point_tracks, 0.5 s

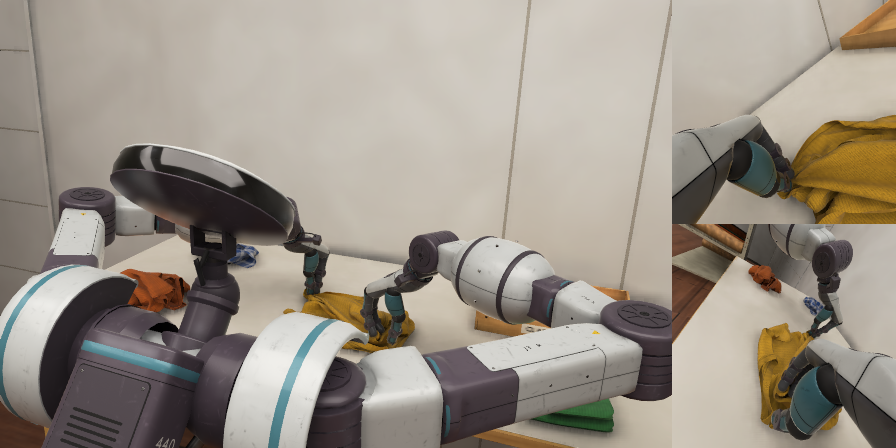R 108 245 1376, -2 95 30, -65 -23 72, 30, tips 21 33 153, 30 83 154, 6 83 154. L -61 172 1644, -3 95 30, -49 25 -84, 0, tips 19 -49 155, 31 -60 154, 5 -63 154. Base. Camera 1487, 3 -95 -30
0: (384.6, 282.1, 1.340)
1: (390.5, 335.3, 1.358)
2: (374.7, 327.2, 1.394)
3: (0.021, 0.033, 0.153)
4: (0.030, 0.083, 0.154)
5: (0.006, 0.083, 0.154)
10: (313.1, 244.8, 1.608)
11: (310.5, 287.8, 1.636)
12: (314.3, 285.3, 1.652)
13: (0.019, -0.049, 0.155)
14: (0.031, -0.060, 0.154)
15: (0.005, -0.063, 0.154)
base: (0.000, 0.000, 0.000)

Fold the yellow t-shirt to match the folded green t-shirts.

0: (388.6, 259.1, 1.334)
1: (392.8, 313.3, 1.349)
2: (380.0, 304.8, 1.391)
3: (0.021, 0.032, 0.153)
10: (313.1, 244.7, 1.608)
11: (310.5, 287.8, 1.636)
12: (314.3, 285.3, 1.652)
13: (0.024, -0.072, 0.147)
14: (0.029, -0.048, 0.149)
15: (0.007, -0.058, 0.152)
